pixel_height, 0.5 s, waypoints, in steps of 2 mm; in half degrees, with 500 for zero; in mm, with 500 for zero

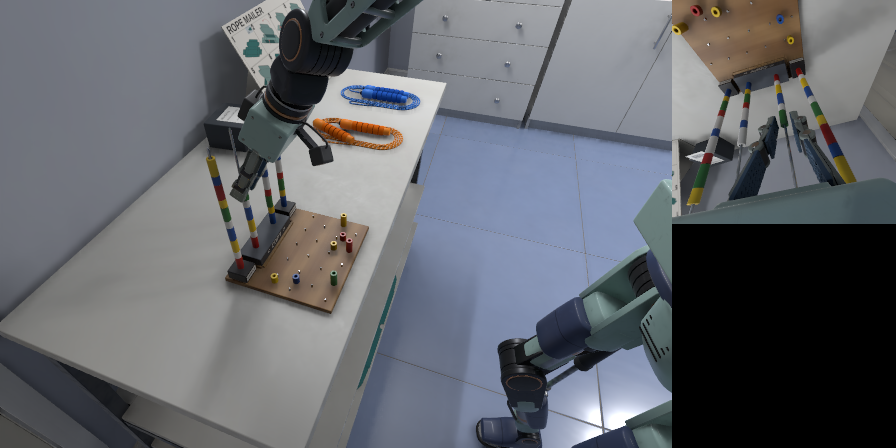R -157 413 521, -47 87 17, -35 -1 -94, 23. Camera 1379, -1 70 72, 100 1 0

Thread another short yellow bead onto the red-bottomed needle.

R270210466500489499500
